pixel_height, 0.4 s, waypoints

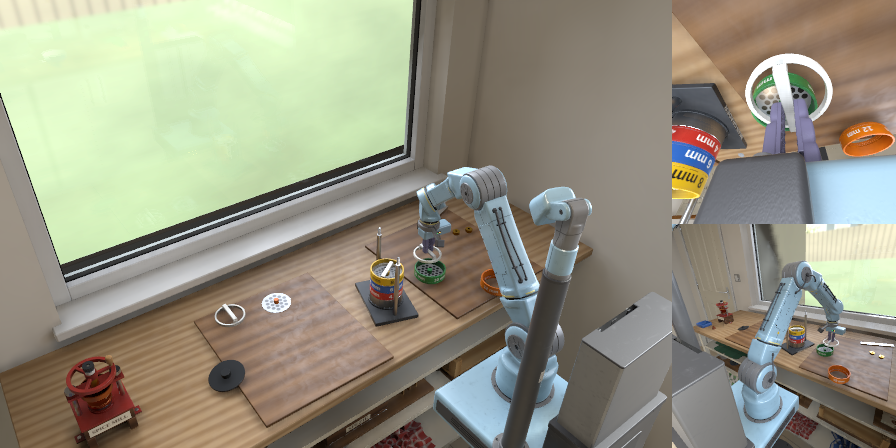R 290 1150 1547, 0 100 0, 89 0 45, 10. Base. Camera 1241, 0 56 83, 100 1 0

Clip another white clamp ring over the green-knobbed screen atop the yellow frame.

R428252091500553500490 B500500500
